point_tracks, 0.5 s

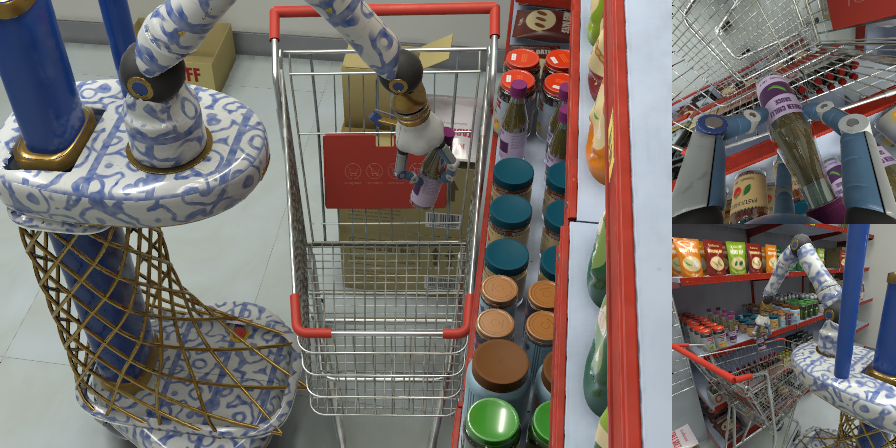R 176 -95 1759, 28 62 73, 86 -51 11, 42, tips 0 -27 145, 29 15 147, -24 14 146. Base. Camera 1593, -5 -71 -70
0: (416.7, 126.2, 1.671)
1: (416.3, 180.1, 1.755)
2: (445.0, 163.2, 1.762)
3: (0.000, -0.027, 0.145)
4: (0.029, 0.015, 0.147)
5: (-0.024, 0.014, 0.146)
base: (0.000, 0.000, 0.000)

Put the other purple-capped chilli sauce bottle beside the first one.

0: (425.9, 114.0, 1.649)
1: (432.6, 165.0, 1.737)
2: (453.0, 149.6, 1.742)
3: (0.000, -0.005, 0.135)
4: (-0.007, -0.003, 0.126)
5: (0.008, 0.002, 0.129)
